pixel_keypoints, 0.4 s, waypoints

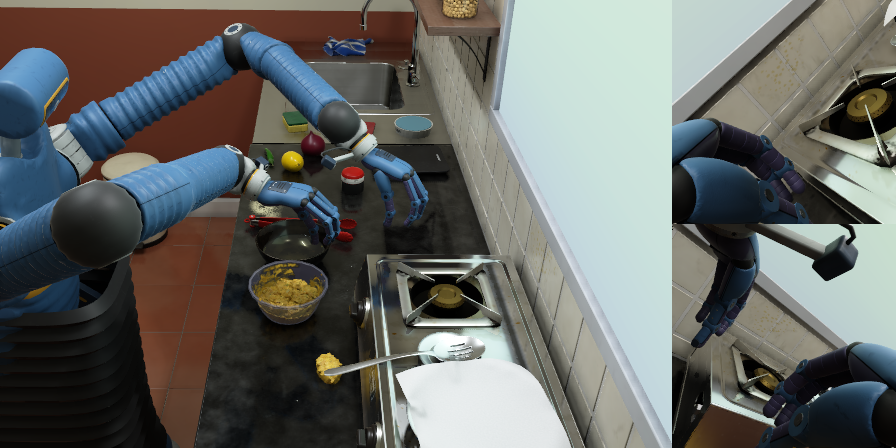R -28 23 1465, 50 77 40, 79 -21 -57, 30, tips 15 19 145, 23 64 142, 6 64 142, -11 65 137. L 128 -10 1520, 17 92 34, -92 3 38, 31, tips 15 -19 145, 23 -64 142, 6 -64 142, -10 -65 138. Camera 989, 2 -85 -53

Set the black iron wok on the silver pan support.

R408414594427491576448475584t500500500i500500500m499500500r500500500 L518398585509479559529478573t500499500i500500500m500501500
